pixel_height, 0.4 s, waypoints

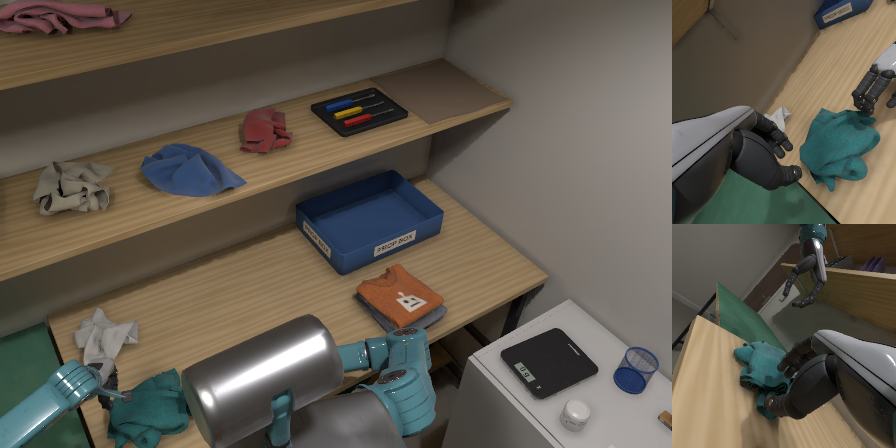R -261 1243 800, -52 85 -1, -85 -52 0, 38, tips 15 20 124, 21 73 125, 4 73 126. L -430 1119 730, -1 100 0, 17 0 -99, 23, tips 15 -28 124, 21 -66 125, 4 -66 125. Base. Camera 1311, 3 65 76, 100 -4 0

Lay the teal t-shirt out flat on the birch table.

R189411036501497506500t500500500 L109396192500500500501t500500500i500500500m500500500 B500500500
